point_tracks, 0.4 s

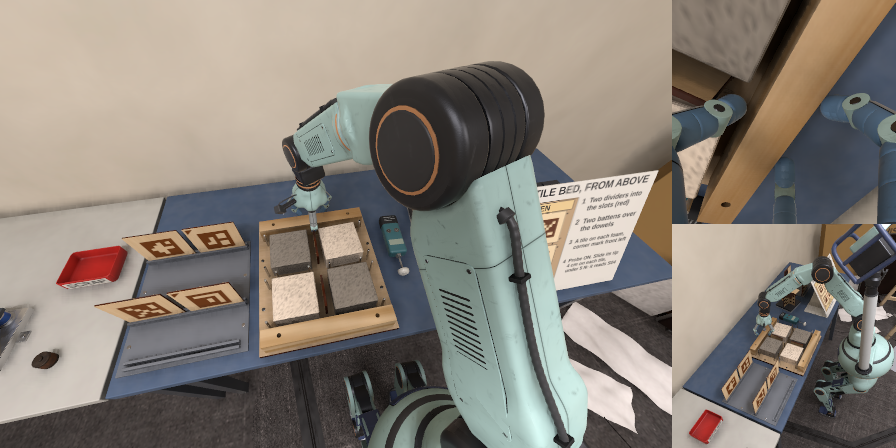R -71 -23 720, -3 52 85, -18 -84 51, 62, tips 0 -40 146, 34 20 147, -33 20 147. Base. Head -12 53. Camera 627, 0 -61 -79
0: (308.3, 189.3, 0.618)
1: (312.7, 227.2, 0.699)
2: (309.1, 204.1, 0.741)
3: (0.000, -0.040, 0.146)
4: (0.034, 0.020, 0.147)
5: (-0.033, 0.020, 0.147)
base: (0.000, 0.000, 0.000)
head: (-0.201, 0.918)

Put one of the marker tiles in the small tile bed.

0: (306.5, 174.8, 0.580)
1: (311.2, 215.6, 0.663)
2: (307.8, 193.8, 0.701)
3: (0.000, -0.036, 0.147)
4: (0.031, 0.018, 0.147)
5: (-0.031, 0.018, 0.147)
head: (-0.204, 0.917)
